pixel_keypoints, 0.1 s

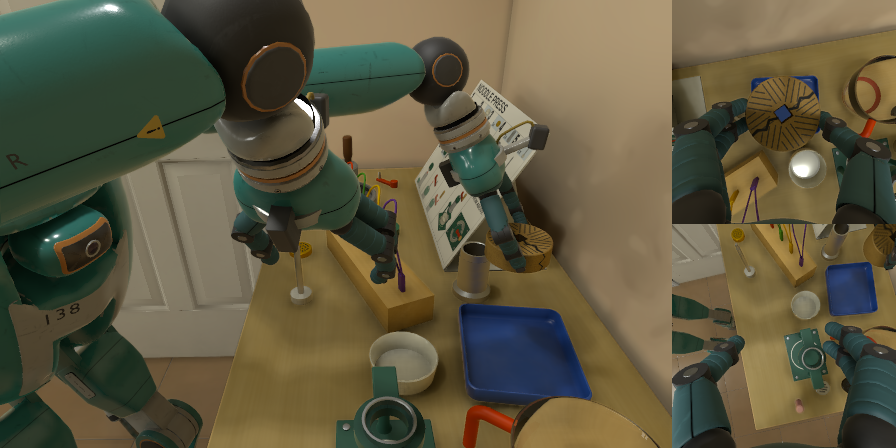R -12 30 415, 15 50 85, 98 5 -20, 89, tips 0 -54 146, 12 53 147, -12 53 147. L 227 20 571, 50 81 32, -25 49 -83, 71, tips 0 44 145, 12 -45 147, -12 -44 147. Base. Camera 1281, -5 -87 -49

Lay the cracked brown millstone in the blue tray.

R456444480428549486547562484t500499500i500500500m500500500 L644462511687597535673545514t500470493i500526496m500523496 B500500500
